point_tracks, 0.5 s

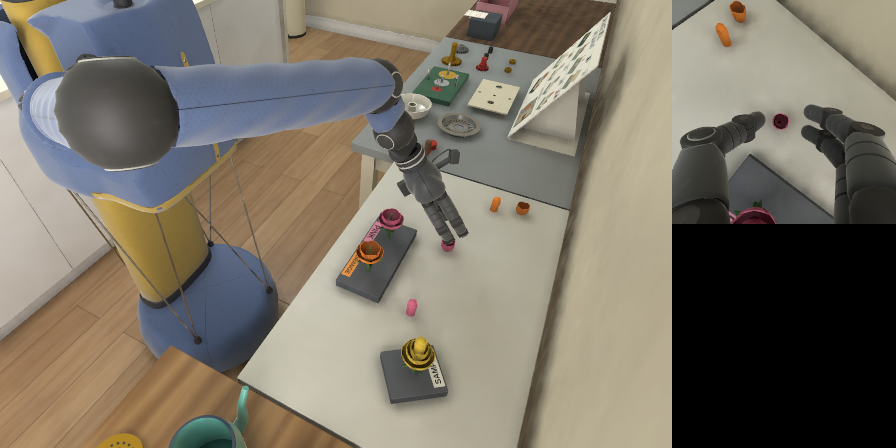R 245 -2 950, 53 66 54, 10 58 -81, 49, tips 0 -36 177, 15 35 178, -15 35 178. Base. Camera 749, 0 -71 -70
0: (424.9, 183.0, 0.885)
1: (443.0, 212.9, 0.978)
2: (452.9, 231.4, 0.922)
3: (0.000, -0.036, 0.177)
4: (0.015, 0.035, 0.178)
5: (-0.015, 0.035, 0.178)
base: (0.000, 0.000, 0.000)

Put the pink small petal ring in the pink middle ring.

0: (429.3, 184.5, 0.890)
1: (447.6, 214.6, 0.981)
2: (457.3, 233.1, 0.925)
3: (0.000, -0.037, 0.177)
5: (-0.015, 0.036, 0.178)
